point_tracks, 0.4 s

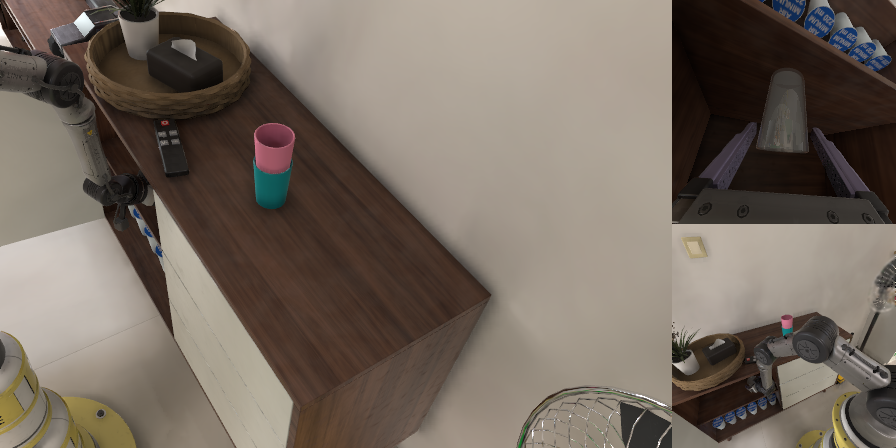R -388 -79 1388, 35 -3 94, -84 -46 29, 80. Camera 1089, 13 -68 -72
0: (140.7, 189.0, 1.275)
1: (189.4, 199.6, 1.373)
2: (158.2, 181.1, 1.403)

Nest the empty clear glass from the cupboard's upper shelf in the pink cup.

0: (140.9, 189.4, 1.275)
1: (188.7, 199.3, 1.374)
2: (158.8, 181.9, 1.401)
